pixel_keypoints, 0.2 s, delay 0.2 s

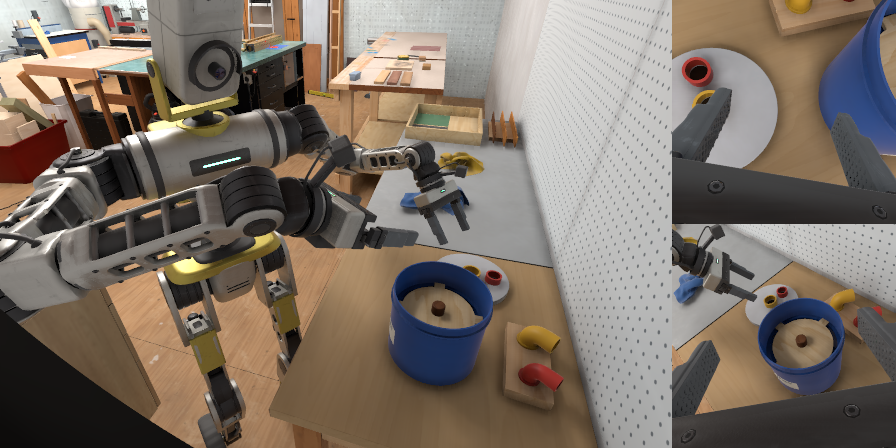R 62 -8 540, 72 7 69, 59 44 -67, 110. L 291 21 923, 42 91 2, -77 37 -52, 80. Base. Camera 732, -1 -83 -56

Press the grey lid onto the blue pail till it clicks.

R480478501515465501575523500 L590472594609538587623511595 B500500500
